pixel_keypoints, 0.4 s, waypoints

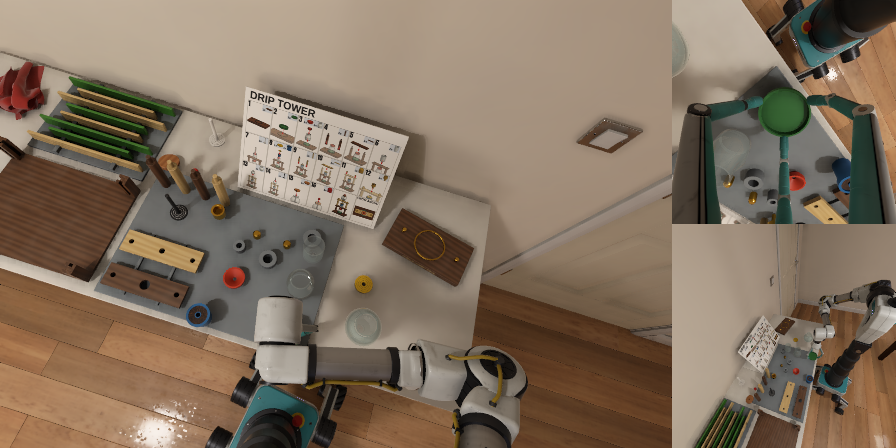R -128 271 898, -11 37 92, -99 5 -14, 76, tips 0 -43 199, 39 23 199, -39 23 199. Base. Camera 1001, 10 -37 -92

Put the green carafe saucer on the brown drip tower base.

R475622452489633457455637459t500513499i482490497m517490497
